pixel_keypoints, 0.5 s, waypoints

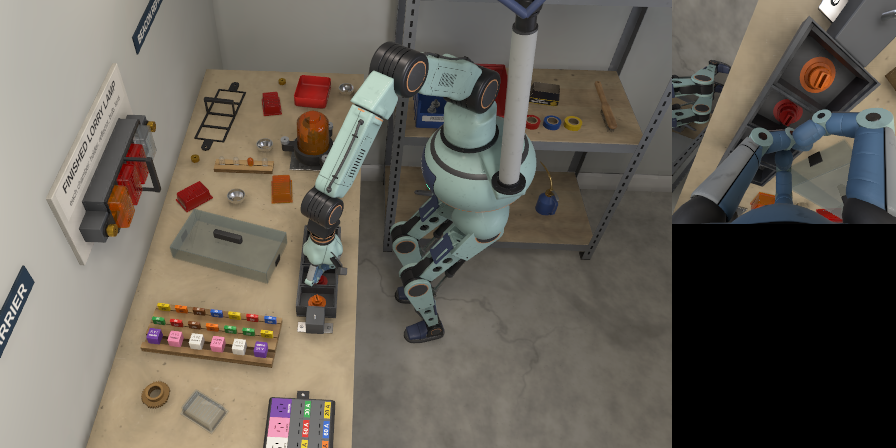R -32 127 1563, -1 65 76, -100 1 -2, 27, tips 0 27 123, 17 10 108, -16 9 109. Base. Camera 1323, 0 -65 -76

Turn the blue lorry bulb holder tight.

R486484521492528520480530519t500473524i500500500m500500500 B500500500
